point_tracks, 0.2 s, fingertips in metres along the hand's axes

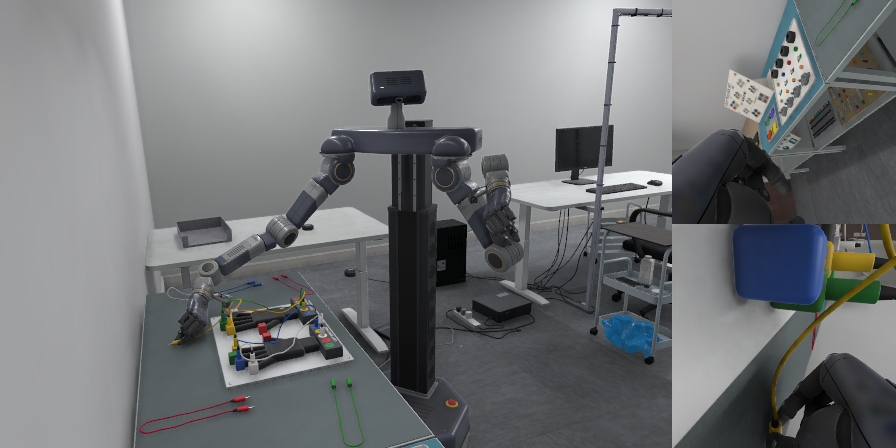R -463 344 1452, -61 74 -29, 57 16 -80, 0, tips 14 36 124, 16 57 126, 6 44 67, -10 41 59, -21 40 54. L 460 40 1277, 47 84 -27, 74 -20 64, 11, tips 15 -28 125, 15 -65 125, 6 -44 74, -10 -41 66, -21 -39 60. Base. Camera 1451, -4 -97 -25
0: (207.0, 306.9, 1.487)
1: (178.3, 337.5, 1.460)
2: (180.5, 339.8, 1.444)
3 thumb: (0.014, 0.036, 0.124)
4 index: (0.016, 0.057, 0.126)
5 middle: (0.006, 0.044, 0.067)
6 ring: (-0.010, 0.041, 0.059)
7 little: (-0.021, 0.040, 0.054)
10: (485.4, 200.2, 1.309)
11: (513.6, 236.8, 1.287)
12: (507.5, 239.5, 1.266)
13 thumb: (0.015, -0.028, 0.125)
14 index: (0.015, -0.065, 0.125)
15 middle: (0.006, -0.044, 0.074)
16 ring: (-0.010, -0.041, 0.066)
17 little: (-0.021, -0.039, 0.060)
base: (0.000, 0.000, 0.000)

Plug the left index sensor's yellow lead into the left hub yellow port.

0: (210.5, 297.6, 1.473)
1: (182.9, 328.9, 1.453)
2: (184.8, 331.2, 1.436)
3 thumb: (0.016, 0.048, 0.120)
4 index: (0.018, 0.041, 0.121)
5 middle: (0.006, 0.044, 0.064)
6 ring: (-0.010, 0.041, 0.058)
7 little: (-0.021, 0.040, 0.053)
10: (485.2, 199.9, 1.310)
11: (513.5, 236.6, 1.287)
12: (507.4, 239.2, 1.267)
16 ring: (-0.010, -0.041, 0.065)
17 little: (-0.021, -0.039, 0.059)
